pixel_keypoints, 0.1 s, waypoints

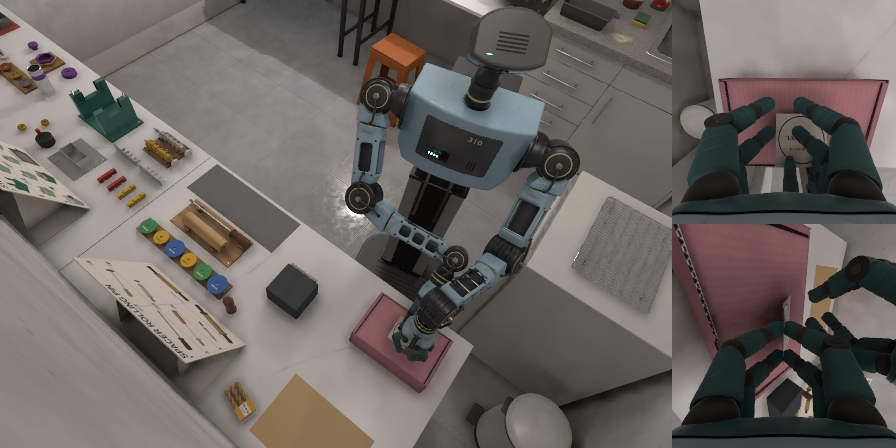R 216 279 1177, -49 84 21, -34 4 -94, 0, tips 19 -6 130, 19 6 130, -19 5 131, -19 -7 131. L 195 334 1128, -18 65 73, -80 -53 28, 18, tips 19 17 131, 19 -17 131, -19 -17 130, -19 17 131. Base. Camera 1253, 7 -54 -84

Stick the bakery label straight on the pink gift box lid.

R595599513574648517572652510t500506497i500492496m500486493r500514493 L578643523559669519568679521t500499500i500500501m500500501r500501500 B500501500
